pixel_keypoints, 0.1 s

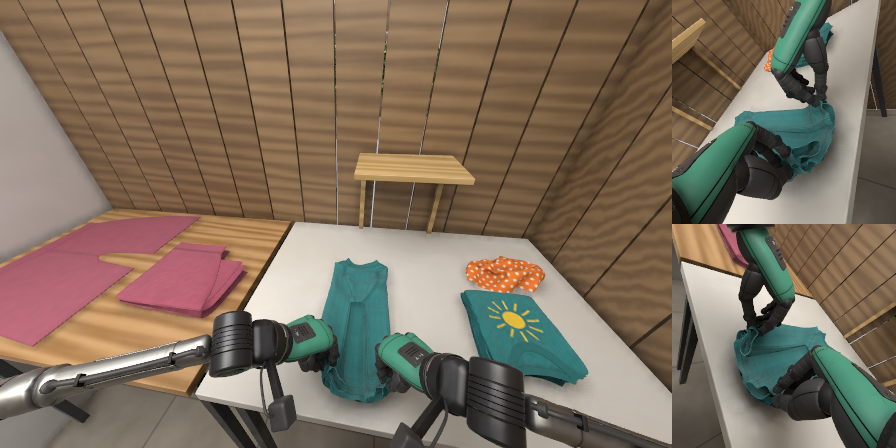R 97 290 419, -4 80 59, -49 -53 69, 0, tips 15 38 126, 21 52 126, 3 53 126, -13 47 122, -28 49 109. L -29 280 447, 8 81 58, -80 40 -45, 0, tips 18 -47 121, 26 -59 126, 4 -52 124, -13 -51 122, -28 -53 110. Base. Camera 1341, -2 -84 -54

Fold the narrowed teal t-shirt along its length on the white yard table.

R565678489555734491548718491t506543477i497477489m502488494r500501500l500501500 L474652486479706488488696489t502474485i493524490m500508496r500501500l500500500
